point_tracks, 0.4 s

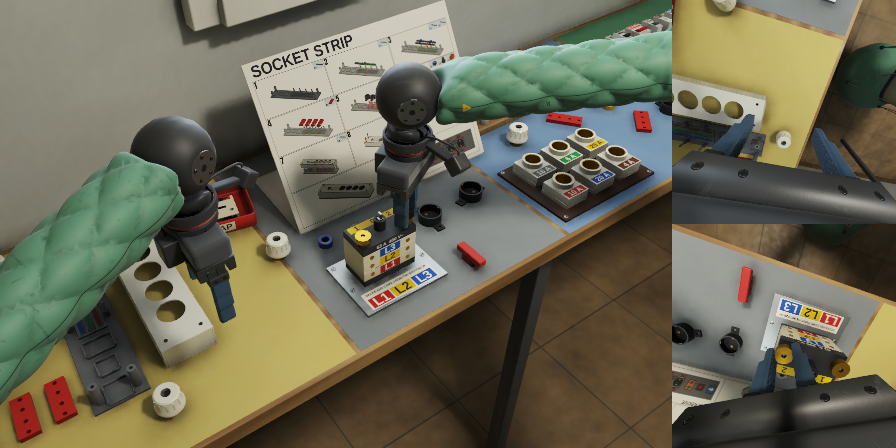R 108 -15 969, 5 74 67, -46 61 -64, 22. L -161 84 801, 5 74 67, 55 54 -64, 80. Camera 747, -5 -74 -67
0: (406.2, 149.6, 0.889)
1: (409.8, 205.1, 0.983)
2: (399.2, 221.4, 0.956)
10: (190.2, 218.9, 0.721)
11: (226.9, 313.2, 0.770)
12: (193.8, 266.2, 0.833)

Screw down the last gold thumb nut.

0: (406.4, 150.1, 0.889)
1: (414.7, 211.8, 0.971)
2: (394.5, 214.8, 0.968)
10: (190.1, 218.9, 0.721)
11: (226.8, 313.2, 0.770)
12: (193.7, 266.2, 0.833)
